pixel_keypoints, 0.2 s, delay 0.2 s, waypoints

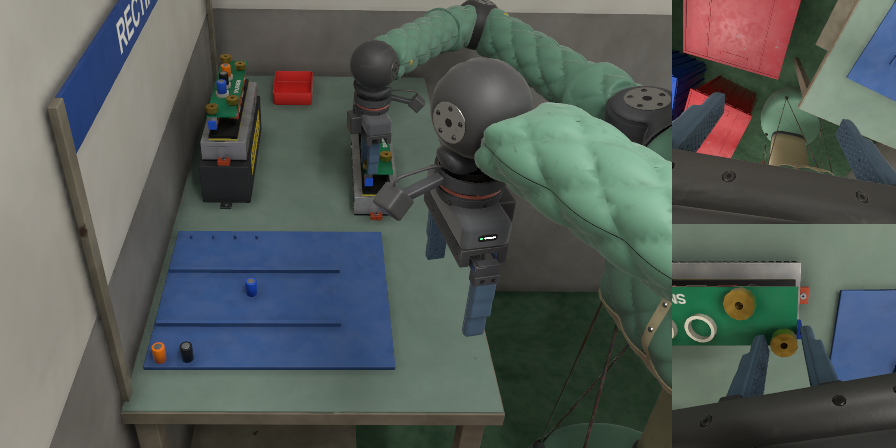R 66 -121 1407, -2 79 61, 23 60 -77, 32. L 125 64 755, -1 79 61, -21 -60 78, 110. Base. Camera 876, 2 -79 -61

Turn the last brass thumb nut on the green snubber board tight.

R535326500523399496542416503 L631449500597530500638653500 B500500500
